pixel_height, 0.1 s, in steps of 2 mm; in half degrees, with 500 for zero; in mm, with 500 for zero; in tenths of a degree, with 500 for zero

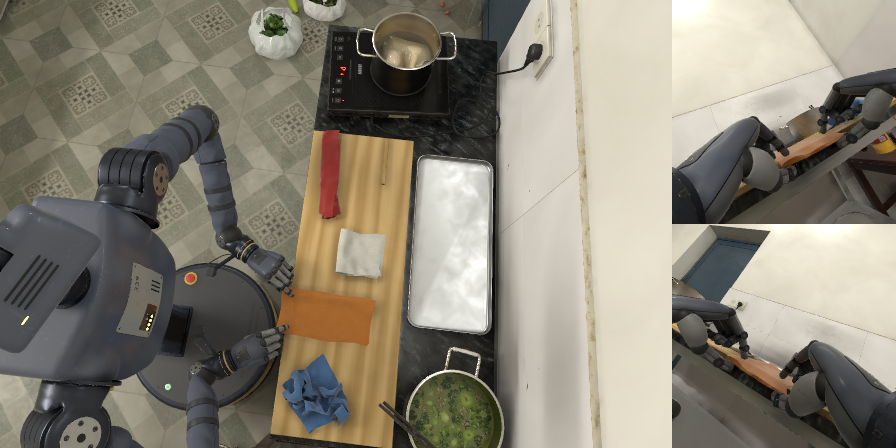R -131 1244 111, 74 52 43, 52 -84 12, 11, tips 15 28 124, 15 65 125, 7 44 75, -10 40 66, -21 39 60. L -118 1244 208, 63 52 -58, -48 85 24, 7, tips 15 -30 125, 15 -62 126, 7 -44 74, -10 -40 66, -22 -40 59. Base. Camera 2007, 1 95 31, 100 -1 0

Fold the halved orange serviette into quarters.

R280329383500500500494t500504500i500495500m500500500r500500500l500500499 L286291383500500500493t500495500i501507500m500501500r500500500l500500500 B500500500
